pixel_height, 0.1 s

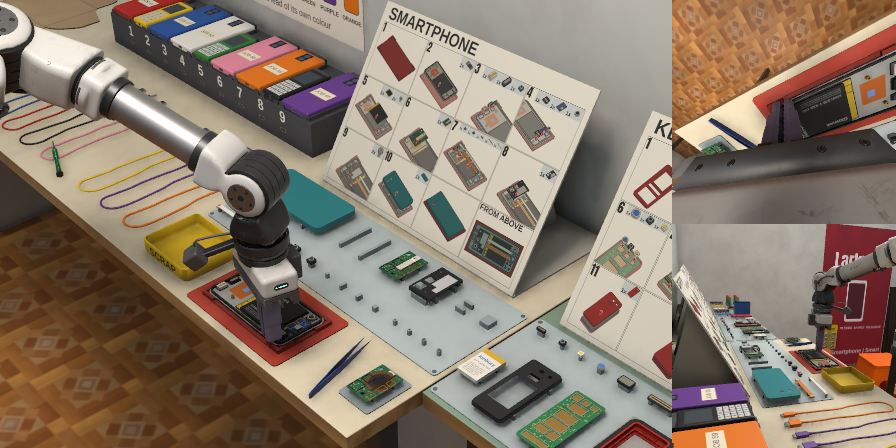R -128 925 1135, 0 100 0, -42 0 91, 4. Camera 949, -3 56 83, 100 5 0

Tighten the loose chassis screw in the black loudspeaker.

R270328022500557500502
